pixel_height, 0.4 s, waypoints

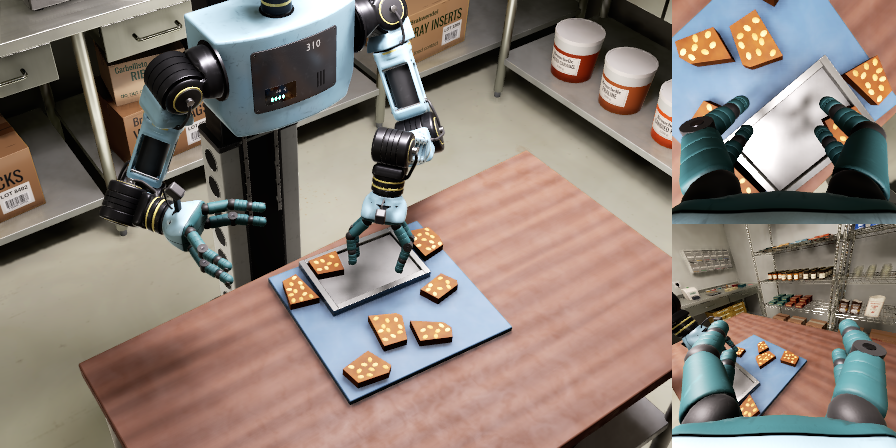R -148 969 977, 94 7 -34, -35 10 -93, 112, tips 19 -66 131, 19 66 131, -19 66 131, -19 -66 131. L 86 1145 1112, -11 91 -39, -98 -3 21, 72, tips 19 45 131, 19 -44 131, -19 -45 131, -19 44 131. Base. Camera 1236, 0 69 73, 100 -1 0

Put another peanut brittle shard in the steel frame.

R241241268500500500500 L407262091500444499501t500500500i500500500m500500500r500500500 B500500500
